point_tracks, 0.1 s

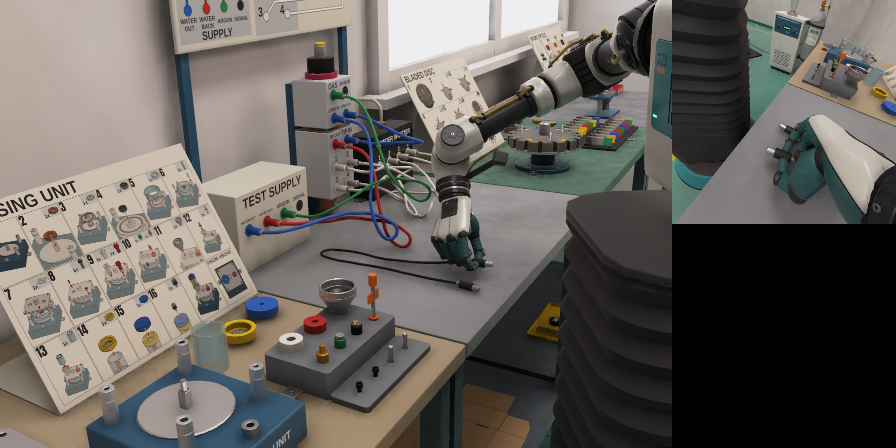R 260 82 1307, 39 91 14, -47 32 -82, 1, tips 18 35 106, 19 58 107, 7 43 68, -10 40 60, -21 39 54. Base. Camera 548, -4 -94 -34
0: (452.4, 208.3, 1.291)
1: (478.2, 265.7, 1.315)
2: (474.7, 269.9, 1.298)
3: (0.018, 0.035, 0.106)
4: (0.019, 0.058, 0.107)
5: (0.007, 0.043, 0.068)
6: (-0.010, 0.040, 0.060)
7: (-0.021, 0.039, 0.054)
base: (0.000, 0.000, 0.000)

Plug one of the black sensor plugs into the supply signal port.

0: (434.9, 197.3, 1.272)
1: (462.0, 254.9, 1.300)
2: (457.5, 259.4, 1.285)
3: (0.021, 0.056, 0.092)
4: (0.023, 0.036, 0.093)
5: (0.006, 0.043, 0.065)
6: (-0.010, 0.041, 0.057)
7: (-0.021, 0.040, 0.052)
